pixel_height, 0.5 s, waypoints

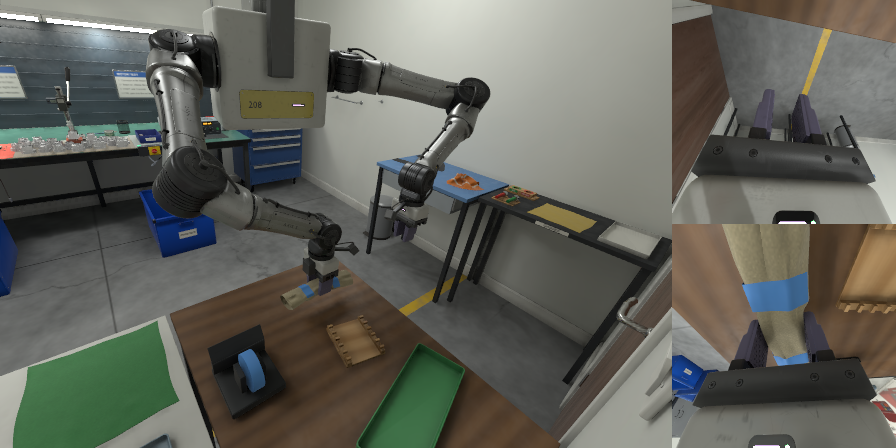R -2 557 656, 0 100 0, 62 0 -79, 45. L 237 436 759, 0 100 0, -59 0 81, 25. Base. Camera 644, 4 48 87, 100 -8 0

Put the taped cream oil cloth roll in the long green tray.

R318283089500500500492 L403233209 B518504507
